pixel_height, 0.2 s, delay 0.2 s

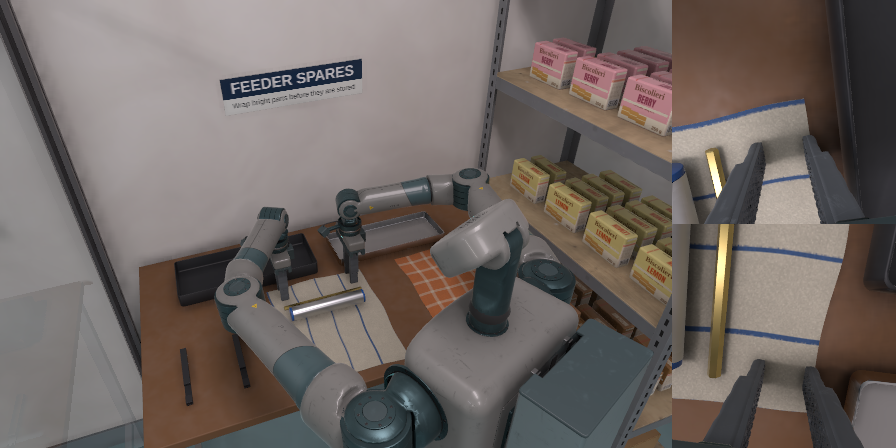R 2 1011 1191, 0 100 0, -31 0 95, 38. L -205 1011 1123, 0 100 0, -31 0 95, 38. Base. Camera 1024, -3 57 82, 100 4 0

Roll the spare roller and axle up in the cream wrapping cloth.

R350274010500500500501 L282291010500500500501 B500500500
